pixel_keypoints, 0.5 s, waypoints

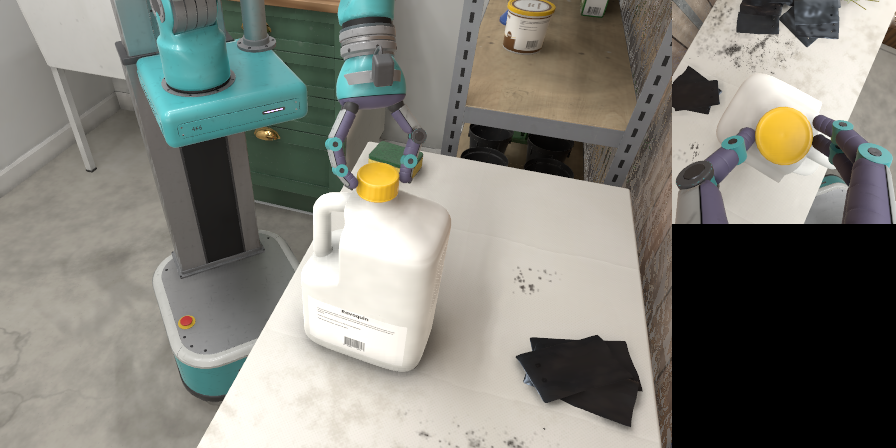R 46 -55 577, 8 98 16, -99 10 -11, 47, tips 0 -31 122, 10 30 123, -10 30 123. Camera 606, 0 -75 -66

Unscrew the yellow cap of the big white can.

R532258500561421498520428502t500519495i500486497m500486497
